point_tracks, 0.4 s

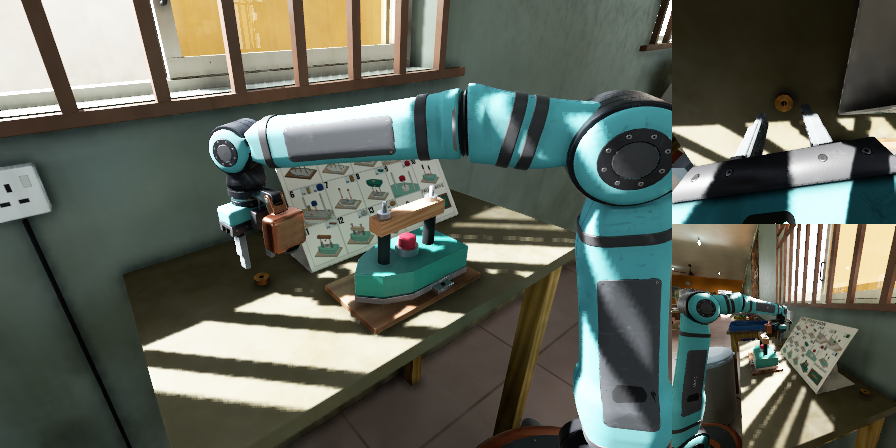R -156 64 746, 5 90 44, 72 -34 61, 47. Camera 448, -5 -89 -44
0: (248.1, 199.9, 0.692)
1: (242.6, 261.8, 0.725)
2: (271.0, 248.7, 0.766)

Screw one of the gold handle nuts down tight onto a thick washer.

0: (247.8, 202.1, 0.696)
1: (242.0, 263.6, 0.728)
2: (270.3, 250.6, 0.769)
